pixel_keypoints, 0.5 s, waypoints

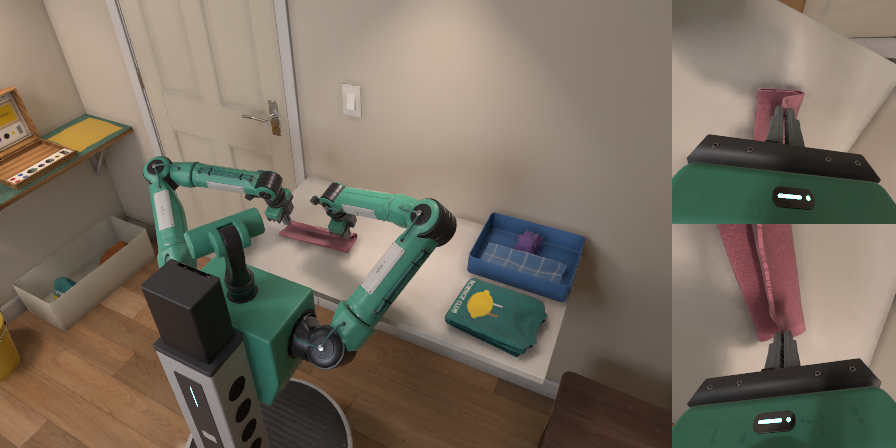R 36 33 1732, 19 54 82, 35 -82 46, 3. L -170 -13 1806, 19 52 83, 36 -82 44, 4. Base. Camera 1952, -5 -78 -63

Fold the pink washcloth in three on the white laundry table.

R497510491506535497507530494 L434490491447509493445514496 B500500500
